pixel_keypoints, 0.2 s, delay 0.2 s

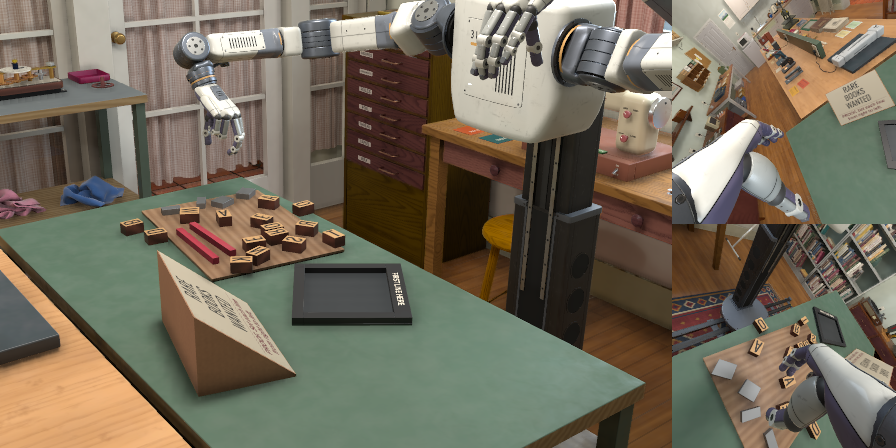R -267 -185 2023, -17 91 37, 83 34 -44, 57, tips 15 11 124, 24 83 125, 6 83 125, -10 40 66, -21 39 60. L 243 -226 1224, -1 93 37, 80 -22 56, 96, tips 15 12 123, 21 -106 124, 4 -106 125, -13 -107 122, -28 -104 102. Base. Camera 744, 1 -93 -37

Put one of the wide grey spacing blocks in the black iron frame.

R386353514374422514397431514t500506500i500496500m500496499r500501499l500500499 B500500500
